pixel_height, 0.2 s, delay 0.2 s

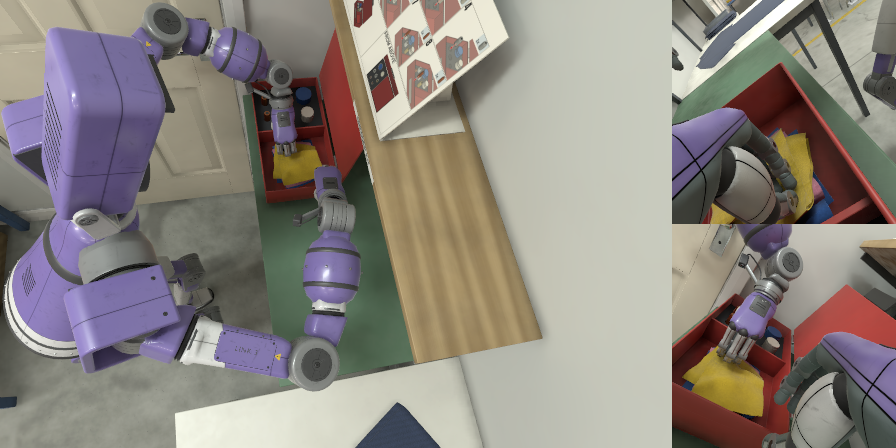R 61 951 460, -1 97 24, -6 -24 97, 29, tips 15 25 124, 21 69 125, 4 68 125, -13 69 122. L -49 1073 650, 3 100 -1, -21 2 98, 0, tips 16 -42 122, 21 -57 124, 4 -58 124, -13 -57 121. Base. Camera 1113, 10 93 36, 99 -11 0

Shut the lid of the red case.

R320188163500500500499t500500500i500500500m500500500r500500500 L281148035500500500504t499504501i500499501m500500501r500502500 B500500500
